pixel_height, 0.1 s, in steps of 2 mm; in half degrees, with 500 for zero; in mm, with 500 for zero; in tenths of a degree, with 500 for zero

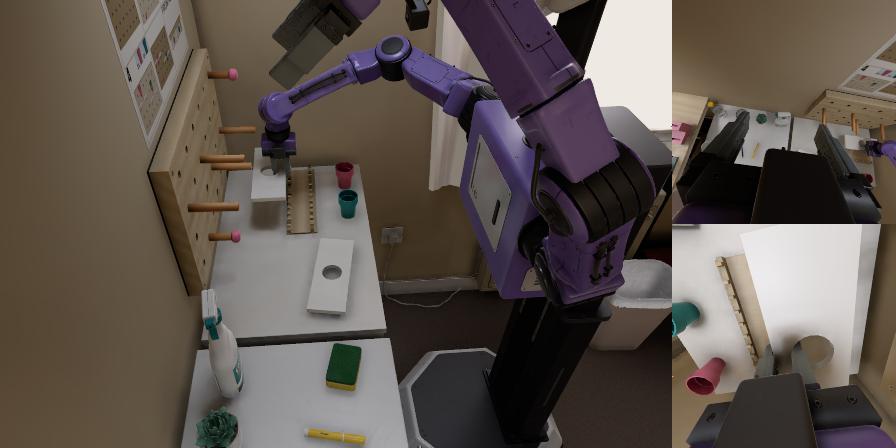R -175 861 1187, -2 100 0, -100 -2 -7, 24. L -62 240 562, -71 71 -4, -6 0 100, 94. Base. Camera 1723, -1 67 74, 100 2 0

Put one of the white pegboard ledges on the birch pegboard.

R288153462499500499476 L285053742 B500500500
